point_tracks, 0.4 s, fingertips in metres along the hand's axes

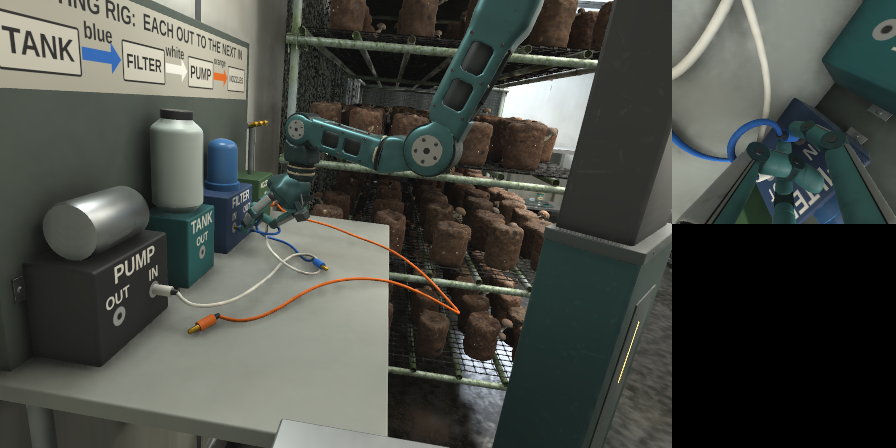R -183 8 897, -73 65 20, -68 -70 -20, 22, tips 0 30 106, 14 8 155, -11 6 153. Base. Camera 333, 9 -95 -28
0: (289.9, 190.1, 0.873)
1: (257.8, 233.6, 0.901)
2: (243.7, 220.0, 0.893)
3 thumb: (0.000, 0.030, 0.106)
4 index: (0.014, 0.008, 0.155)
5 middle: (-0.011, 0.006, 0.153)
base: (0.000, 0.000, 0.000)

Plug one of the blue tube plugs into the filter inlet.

0: (284.3, 189.0, 0.874)
1: (250.0, 230.1, 0.901)
2: (240.9, 221.3, 0.896)
3 thumb: (0.000, 0.029, 0.106)
4 index: (-0.008, -0.004, 0.143)
5 middle: (0.010, -0.007, 0.139)
